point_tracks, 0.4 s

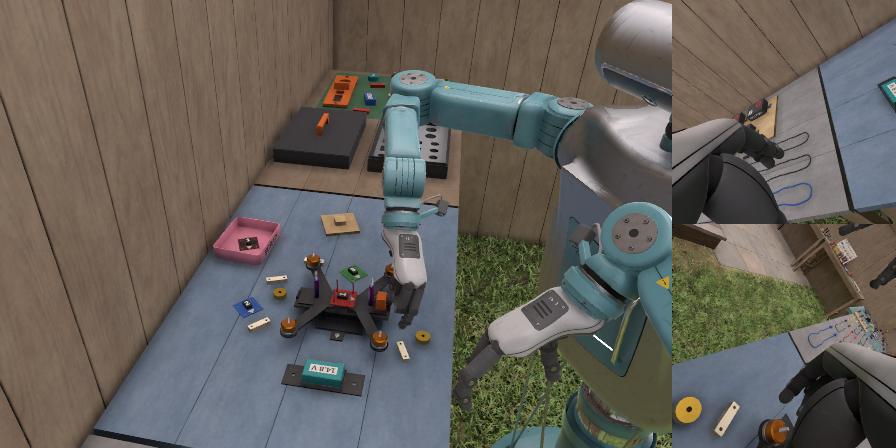R 107 144 954, -18 83 52, 14 55 -83, 32, tips 15 14 124, 15 79 126, 6 43 74. L 202 186 657, -1 83 55, 97 -13 22, 96, tips 15 12 123, 21 -106 124, 4 -106 125. Base. Camera 744, 1 -83 -55
0: (415.7, 250.6, 0.891)
1: (394.3, 297.7, 0.975)
2: (401.3, 318.2, 0.932)
3: (0.015, 0.014, 0.124)
4: (0.015, 0.079, 0.126)
5: (0.006, 0.043, 0.074)
10: (528.1, 304.7, 0.590)
11: (551.4, 372.3, 0.670)
12: (462.1, 391.6, 0.644)
13: (0.015, 0.012, 0.123)
14: (0.021, -0.106, 0.124)
15: (0.004, -0.106, 0.125)
base: (0.000, 0.000, 0.000)

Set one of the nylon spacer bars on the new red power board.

0: (423.8, 284.4, 0.916)
1: (399.7, 328.4, 0.998)
2: (408.6, 349.5, 0.955)
5: (0.006, 0.044, 0.074)
10: (528.0, 304.6, 0.591)
11: (551.3, 372.2, 0.670)
12: (462.0, 391.5, 0.645)
